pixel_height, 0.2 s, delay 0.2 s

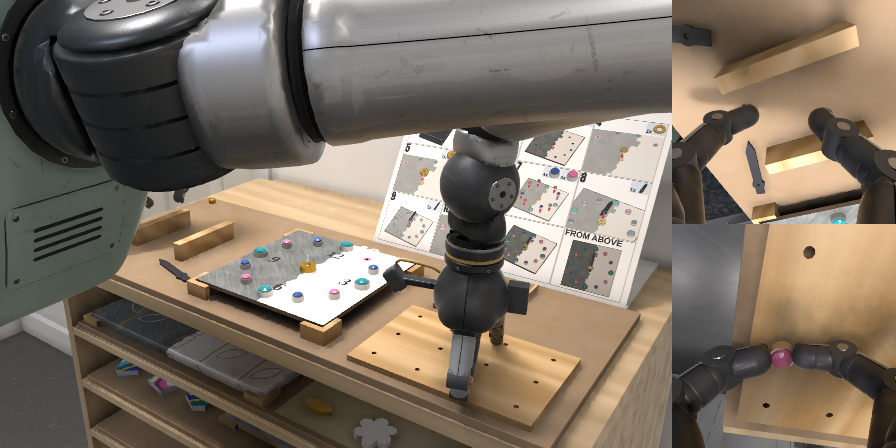R 137 442 639, 0 100 0, 33 0 95, 12, tips 0 -17 128, 23 98 133, 0 12 130, -23 98 133. L -297 374 1095, 0 100 0, 88 0 48, 33, tips 0 26 145, 23 -101 131, 0 -25 147, -23 -102 129. Base. Camera 465, 0 36 93, 100 1 0

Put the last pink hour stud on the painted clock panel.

R455341063500500500488t500503499i500492506m500497499r500492506 L162195092500500500499t500500500i500497497m500500500r500499500 B500500500
